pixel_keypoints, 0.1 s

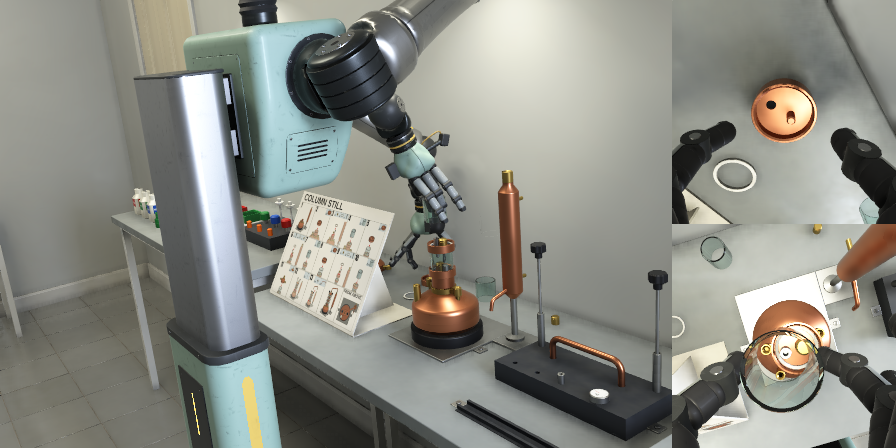R 212 -40 1511, 47 82 33, 33 18 -93, 44, tips 0 -33 145, 23 78 145, 0 29 147, -23 77 145. L 255 103 1894, 11 96 25, 99 -7 -15, 68, tips 0 43 145, 23 -101 130, 0 -42 146, -23 -102 129. Base. Camera 674, -11 -96 -26

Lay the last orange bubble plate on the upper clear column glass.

R567404486585473482595478491t500511498i500500500m500483495r500500500 L590492500607554501578557500t500500500i500499499m500500500r500500500 B500500500
